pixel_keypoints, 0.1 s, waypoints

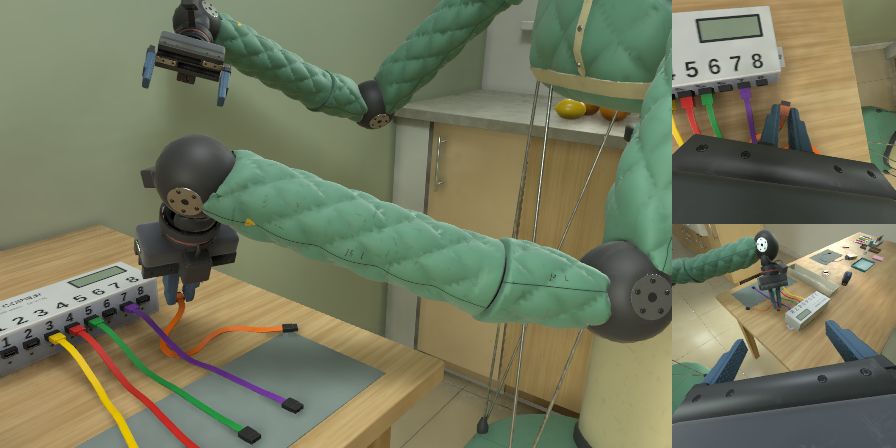R -249 -223 1014, 6 73 -68, -94 -19 -29, 110. L -202 88 797, -27 66 70, 87 -15 47, 13. Camera 402, 2 -94 -33

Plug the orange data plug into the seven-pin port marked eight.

R356238499388312499309282499 L354516501342606490327613493
